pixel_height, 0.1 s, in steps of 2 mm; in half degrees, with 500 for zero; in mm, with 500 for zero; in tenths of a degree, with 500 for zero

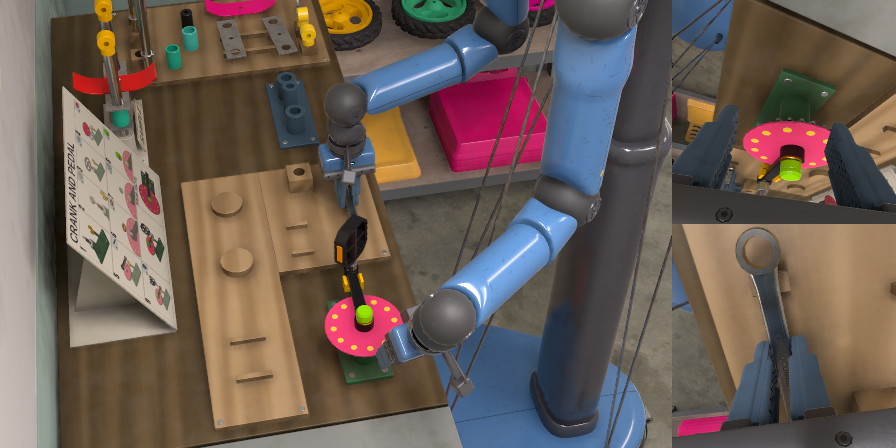R 8 1439 1506, 1 100 1, -98 1 -22, 14. L 95 1344 1069, -19 87 44, -92 0 -39, 70. Base. Camera 2295, -1 71 71, 100 1 0

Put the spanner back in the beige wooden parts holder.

R346200423500500500486 L406350475 B500500500
